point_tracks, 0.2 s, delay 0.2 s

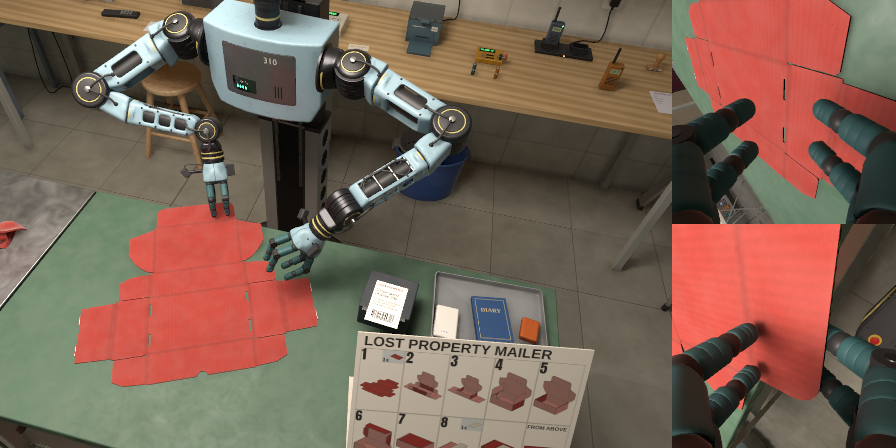R -325 -42 1435, 8 96 27, -20 -25 95, 37, tips 18 -26 131, 19 27 131, -19 27 132, -19 -27 131. L -137 100 1222, -71 62 34, 65 39 65, 40, tips 19 28 131, 19 -28 131, -19 -28 131, -19 28 131. Base. Camera 1882, 5 -67 -74
0: (213.4, 165.8, 1.402)
1: (219.3, 210.4, 1.408)
2: (219.6, 205.8, 1.462)
3: (0.018, -0.026, 0.131)
4: (0.019, 0.027, 0.131)
5: (-0.019, 0.027, 0.132)
6: (-0.019, -0.027, 0.131)
10: (312.5, 234.1, 1.181)
11: (286.8, 269.1, 1.241)
12: (268.5, 260.7, 1.202)
13: (0.019, 0.028, 0.131)
14: (0.019, -0.028, 0.131)
15: (-0.019, -0.028, 0.131)
16: (-0.019, 0.028, 0.131)
base: (0.000, 0.000, 0.000)

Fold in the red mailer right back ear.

0: (211.5, 159.7, 1.333)
1: (217.8, 205.6, 1.352)
2: (217.9, 202.3, 1.386)
3: (0.018, -0.015, 0.129)
4: (0.019, 0.013, 0.128)
5: (-0.019, 0.012, 0.127)
6: (-0.019, -0.013, 0.128)
10: (312.4, 234.0, 1.181)
11: (286.6, 269.0, 1.241)
12: (268.4, 260.6, 1.202)
